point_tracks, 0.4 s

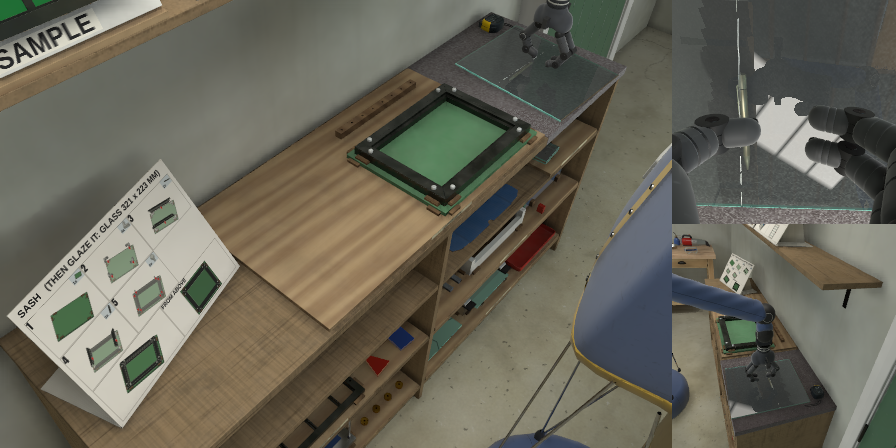R 610 -486 1933, -1 68 73, 72 51 -47, 38, tips 0 -31 159, 15 29 160, -15 30 160. Base. Camera 1124, 0 -69 -73
0: (551.2, 22.0, 1.845)
1: (532.7, 55.0, 1.946)
2: (549.7, 62.7, 1.919)
3: (0.000, -0.031, 0.159)
4: (0.015, 0.029, 0.160)
5: (-0.015, 0.030, 0.160)
base: (0.000, 0.000, 0.000)

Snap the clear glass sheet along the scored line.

0: (535.6, 17.8, 1.870)
1: (518.6, 50.6, 1.972)
2: (535.2, 58.0, 1.944)
5: (-0.015, 0.030, 0.161)
base: (0.000, 0.000, 0.001)
